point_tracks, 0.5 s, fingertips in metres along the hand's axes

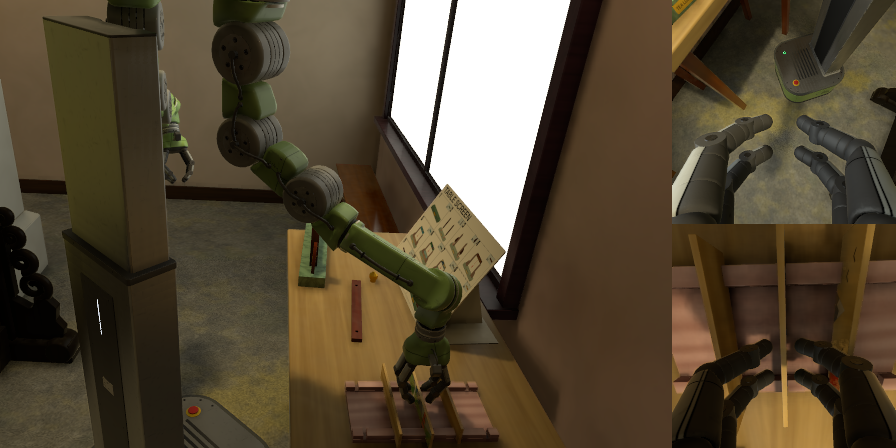R 175 355 1147, -8 90 43, -99 -3 -11, 22, tips 18 -19 147, 18 19 147, -18 19 147, -18 -19 147. L -525 -153 1807, 18 98 -3, -87 15 -47, 24, tips 19 20 146, 18 -20 147, -18 -20 146, -18 20 147. Base. Camera 842, 8 -90 -43
0: (426.0, 344.7, 1.096)
1: (427.2, 390.2, 1.150)
2: (407.8, 390.2, 1.145)
3 thumb: (0.018, -0.019, 0.147)
4 index: (0.018, 0.019, 0.147)
5 middle: (-0.018, 0.019, 0.147)
6 ring: (-0.018, -0.019, 0.147)
10: (171.6, 141.9, 1.810)
11: (171.3, 177.8, 1.796)
12: (184.4, 176.3, 1.817)
13 thumb: (0.019, 0.020, 0.146)
14 index: (0.018, -0.020, 0.147)
15 middle: (-0.018, -0.020, 0.146)
16 ring: (-0.018, 0.020, 0.147)
base: (0.000, 0.000, 0.000)

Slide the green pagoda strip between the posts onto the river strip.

0: (426.0, 344.7, 1.096)
1: (424.2, 390.2, 1.149)
2: (410.9, 390.2, 1.145)
3 thumb: (0.018, -0.011, 0.147)
4 index: (0.018, 0.012, 0.147)
5 middle: (-0.018, 0.012, 0.147)
6 ring: (-0.018, -0.012, 0.147)
10: (171.5, 141.9, 1.810)
11: (171.3, 177.8, 1.796)
12: (184.4, 176.4, 1.817)
13 thumb: (0.019, 0.019, 0.147)
15 middle: (-0.018, -0.019, 0.146)
